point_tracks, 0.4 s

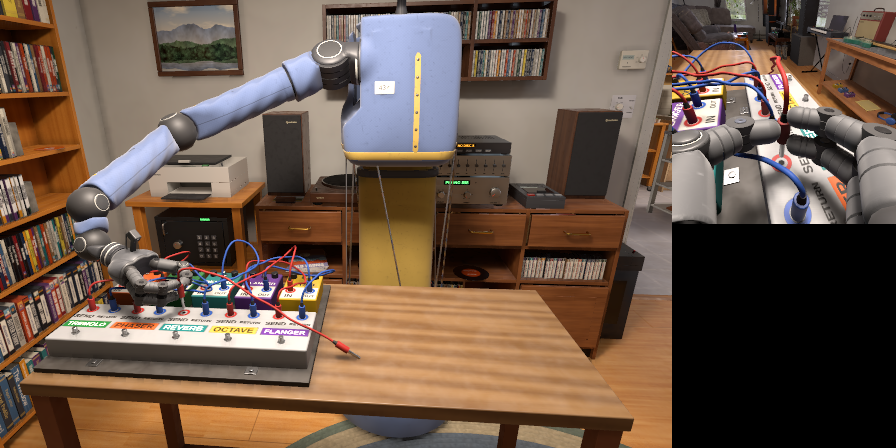R -341 142 889, 89 35 -28, -39 31 -87, 5, tips 0 -15 159, 15 12 161, -15 14 162. Base. Camera 537, -1 -95 -33
0: (137.7, 266.9, 0.922)
1: (183.4, 285.4, 0.900)
2: (175.1, 290.6, 0.878)
3: (0.000, -0.015, 0.159)
4: (0.015, 0.012, 0.161)
5: (-0.015, 0.014, 0.162)
base: (0.000, 0.000, 0.000)

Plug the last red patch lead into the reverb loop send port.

0: (138.3, 268.7, 0.924)
1: (182.9, 288.8, 0.900)
2: (176.3, 292.9, 0.882)
3: (0.000, 0.001, 0.150)
4: (0.015, 0.000, 0.153)
5: (-0.015, -0.002, 0.153)
